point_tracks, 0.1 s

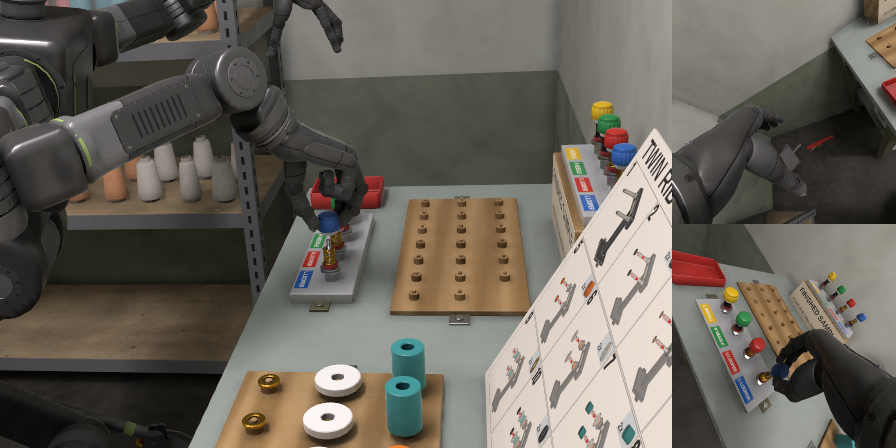R -12 -9 1073, 11 91 40, 89 -27 36, 20, tips 15 30 124, 24 65 125, 6 65 125, -10 42 56, -22 42 51. L -57 -315 1563, 7 92 39, -99 11 -8, 96, tips 15 12 123, 21 -106 124, 4 -106 125, -13 -107 122, -28 -104 102. Base. Camera 508, -7 -92 -39
0: (313.7, 122.8, 1.025)
1: (311.0, 220.2, 1.066)
2: (340.0, 211.6, 1.080)
3: (0.015, 0.030, 0.124)
4: (0.024, 0.065, 0.125)
5: (0.006, 0.065, 0.125)
6: (-0.010, 0.042, 0.056)
7: (-0.022, 0.042, 0.051)
10: (297.7, -21.1, 1.516)
11: (271.2, 50.7, 1.558)
12: (335.4, 44.7, 1.567)
13: (0.015, 0.012, 0.123)
14: (0.021, -0.106, 0.124)
15: (0.004, -0.106, 0.125)
16: (-0.013, -0.107, 0.122)
17: (-0.028, -0.104, 0.102)
base: (0.000, 0.000, 0.000)

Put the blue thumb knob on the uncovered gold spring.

0: (312.8, 123.7, 1.026)
1: (314.6, 219.3, 1.070)
2: (332.9, 214.0, 1.079)
3: (0.017, 0.045, 0.119)
4: (0.022, 0.056, 0.122)
5: (0.006, 0.057, 0.122)
6: (-0.011, 0.042, 0.056)
7: (-0.021, 0.042, 0.051)
10: (297.7, -21.1, 1.516)
11: (271.2, 50.6, 1.558)
12: (335.4, 44.7, 1.567)
